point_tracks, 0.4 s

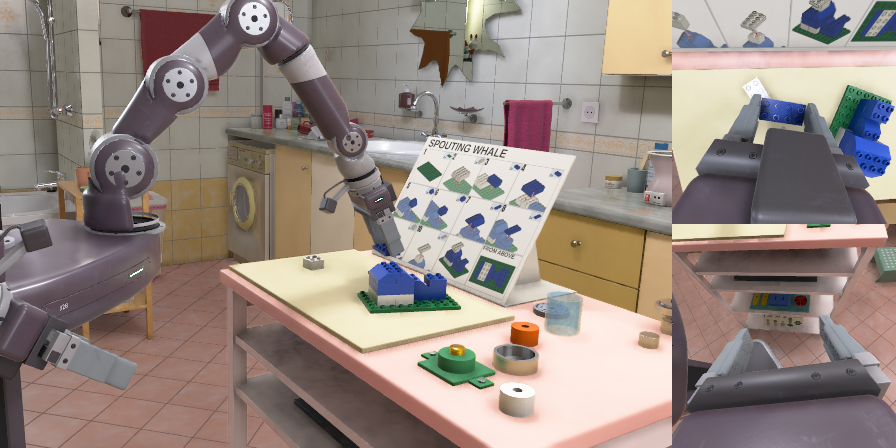R -255 144 723, 58 46 67, 71 12 -69, 94. L 101 38 1329, 36 86 35, 34 22 -91, 62. Base. Camera 391, 2 -98 -21
0: (-8.4, 316.8, 0.642)
1: (71.3, 345.7, 0.763)
2: (121.7, 373.4, 0.684)
10: (365.5, 188.2, 1.288)
11: (395.8, 247.9, 1.292)
12: (378.5, 237.3, 1.367)
base: (0.000, 0.000, 0.000)

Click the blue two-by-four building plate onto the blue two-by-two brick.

0: (-8.5, 316.8, 0.642)
1: (71.2, 345.6, 0.763)
2: (121.6, 373.2, 0.684)
10: (398.1, 186.3, 1.190)
11: (429.0, 251.0, 1.192)
12: (414.4, 240.6, 1.261)
